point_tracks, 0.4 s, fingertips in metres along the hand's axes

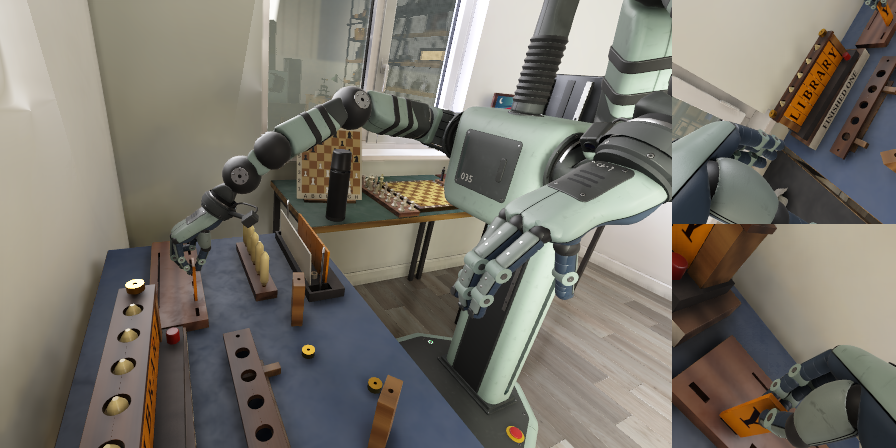R -275 82 649, -11 90 42, -90 9 -42, 1, tips 13 32 104, 20 45 105, 5 45 105, -8 34 54. L 154 56 288, -11 91 41, 98 3 20, 81, tips 13 10 103, 18 -89 104, 3 -89 105, -11 -90 102. Base. Camera 463, 10 -91 -41
0: (187.2, 208.0, 0.599)
1: (197.8, 264.8, 0.653)
2: (186.2, 266.3, 0.645)
3 thumb: (0.013, 0.032, 0.104)
4 index: (0.020, 0.045, 0.105)
5 middle: (0.005, 0.045, 0.105)
6 ring: (-0.008, 0.034, 0.054)
10: (570.4, 148.6, 0.239)
11: (564.6, 287.9, 0.299)
12: (461.7, 289.5, 0.278)
13 thumb: (0.013, 0.010, 0.103)
14 index: (0.018, -0.089, 0.104)
15 middle: (0.003, -0.089, 0.105)
16 ring: (-0.011, -0.090, 0.102)
base: (0.000, 0.000, 0.000)

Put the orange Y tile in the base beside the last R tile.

0: (186.6, 200.3, 0.593)
1: (197.2, 258.3, 0.647)
2: (185.8, 259.8, 0.639)
3 thumb: (0.014, 0.046, 0.098)
4 index: (0.018, 0.036, 0.102)
5 middle: (0.005, 0.037, 0.102)
6 ring: (-0.008, 0.034, 0.050)
10: (570.4, 148.2, 0.239)
11: (564.7, 287.5, 0.299)
12: (461.9, 289.1, 0.278)
